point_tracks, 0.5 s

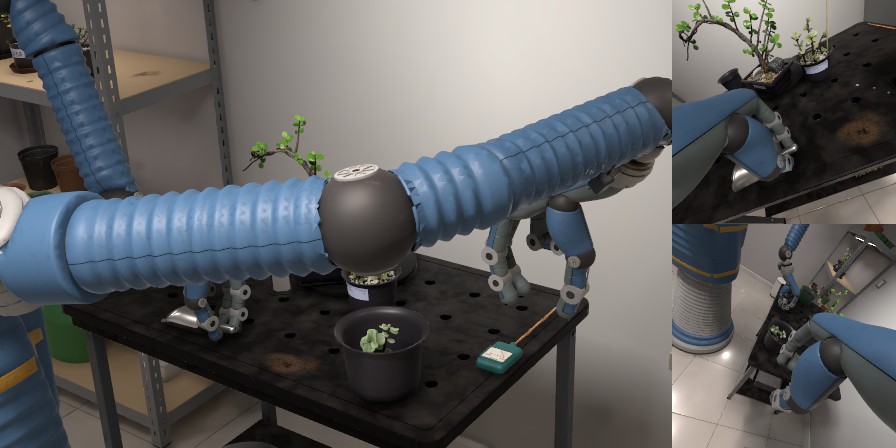R 280 94 1437, 7 92 40, -71 -24 67, 58, tips 26 33 198, 42 117 200, 11 117 199, -18 65 106. L -210 184 1920, 16 93 33, -56 36 -74, 10, tips 27 -57 197, 41 -94 199, 11 -92 199, -18 -65 97. Camera 949, -6 -91 -40
0: (540.3, 211.2, 1.389)
1: (563.5, 300.0, 1.411)
2: (515.8, 283.9, 1.463)
3: (0.026, 0.033, 0.198)
4: (0.042, 0.117, 0.200)
5: (0.011, 0.117, 0.199)
6: (-0.018, 0.065, 0.106)
10: (207.2, 263.4, 1.880)
11: (215.0, 327.1, 1.909)
12: (225.5, 320.1, 1.931)
13: (0.027, -0.057, 0.197)
14: (0.041, -0.094, 0.199)
15: (0.011, -0.092, 0.199)
16: (-0.018, -0.065, 0.097)

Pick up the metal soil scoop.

0: (540.3, 211.2, 1.389)
1: (563.4, 299.9, 1.411)
2: (515.9, 283.8, 1.463)
3: (0.027, 0.034, 0.198)
4: (0.042, 0.116, 0.200)
5: (0.011, 0.116, 0.199)
6: (-0.018, 0.064, 0.106)
10: (207.1, 255.6, 1.876)
11: (216.8, 318.4, 1.908)
12: (223.8, 313.7, 1.923)
13: (0.030, -0.079, 0.189)
14: (0.040, -0.084, 0.196)
15: (0.010, -0.081, 0.194)
16: (-0.018, -0.068, 0.091)
